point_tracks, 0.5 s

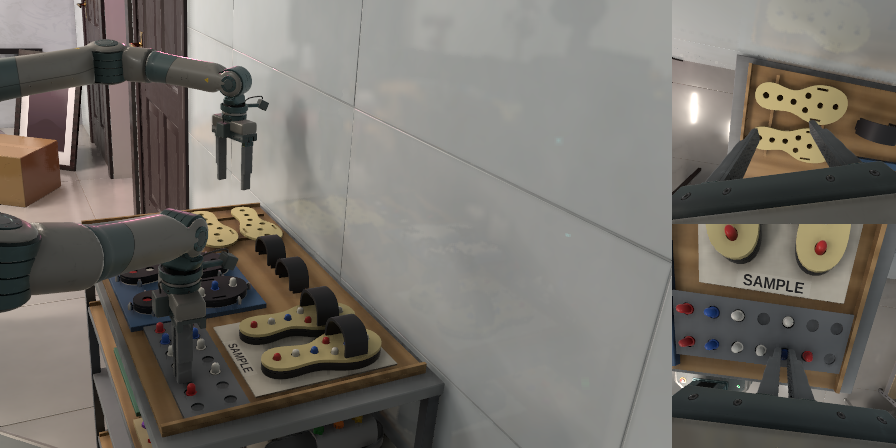R -263 254 1176, -7 92 38, 44 37 -82, 12. L -270 -116 1808, -7 92 38, 71 31 -63, 90. Base. Camera 726, 7 -92 -38
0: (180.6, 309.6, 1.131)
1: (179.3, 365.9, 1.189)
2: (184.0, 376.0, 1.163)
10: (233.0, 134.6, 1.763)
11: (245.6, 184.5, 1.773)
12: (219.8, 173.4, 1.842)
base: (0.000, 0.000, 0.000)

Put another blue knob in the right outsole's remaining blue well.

0: (180.2, 281.6, 1.154)
1: (179.8, 339.9, 1.207)
2: (182.7, 345.7, 1.191)
10: (233.0, 134.6, 1.763)
11: (245.6, 184.5, 1.773)
12: (219.8, 173.3, 1.842)
